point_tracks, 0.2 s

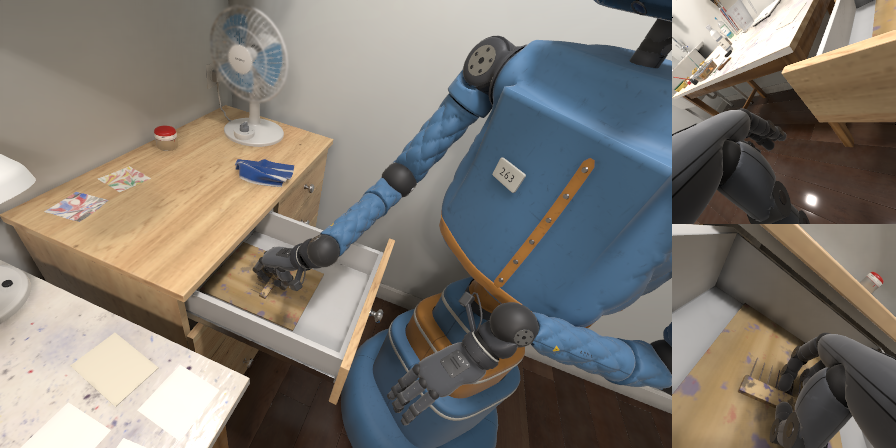R -170 152 880, -24 71 66, -83 -51 24, 5, tips 17 30 108, 25 58 109, 6 45 64, -14 42 56. L 165 320 649, -16 76 63, 90 -16 41, 96, tips 17 13 122, 29 -106 123, 6 -107 125, -18 -107 121. Camera 1366, 16 -76 -63
0: (276.2, 251.0, 0.801)
1: (274.0, 283.5, 0.877)
2: (266.6, 278.3, 0.883)
3: (0.017, 0.030, 0.108)
4: (0.025, 0.058, 0.109)
5: (0.006, 0.045, 0.064)
6: (-0.014, 0.042, 0.056)
10: (442.5, 356.8, 0.573)
11: (443.2, 377.8, 0.673)
12: (395.7, 399.3, 0.625)
13: (0.017, 0.013, 0.122)
14: (0.029, -0.106, 0.123)
15: (0.006, -0.107, 0.125)
16: (-0.018, -0.107, 0.121)

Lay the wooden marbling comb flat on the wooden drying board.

0: (276.3, 252.4, 0.804)
1: (273.4, 284.2, 0.881)
2: (267.4, 280.0, 0.885)
3: (0.018, 0.039, 0.104)
4: (0.024, 0.051, 0.105)
6: (-0.013, 0.042, 0.056)
10: (442.6, 356.7, 0.573)
11: (443.2, 377.8, 0.673)
12: (395.7, 399.3, 0.625)
